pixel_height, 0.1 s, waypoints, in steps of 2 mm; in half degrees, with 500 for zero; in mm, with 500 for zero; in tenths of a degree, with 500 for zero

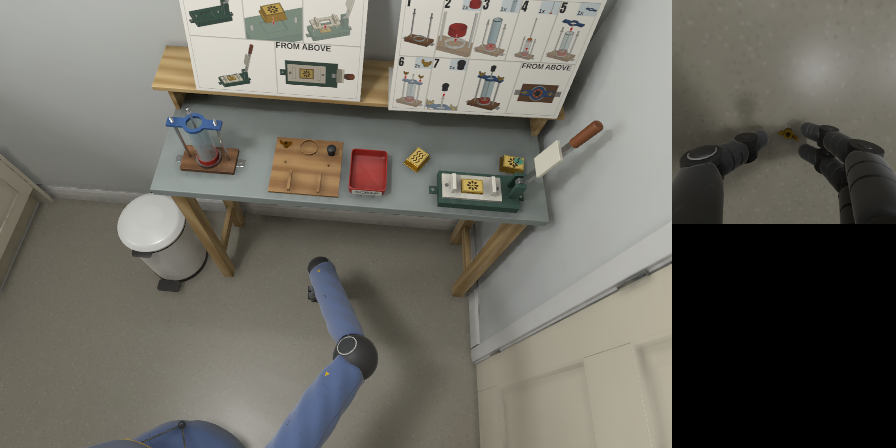R -29 1795 537, -1 100 0, -100 -1 2, 39, tips 0 -31 177, 15 30 178, -15 30 178. Base. Camera 1856, 1 90 44, 100 -1 0

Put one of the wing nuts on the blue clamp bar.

R324296026500499500501t500499500i500500500m500500500 B499500500
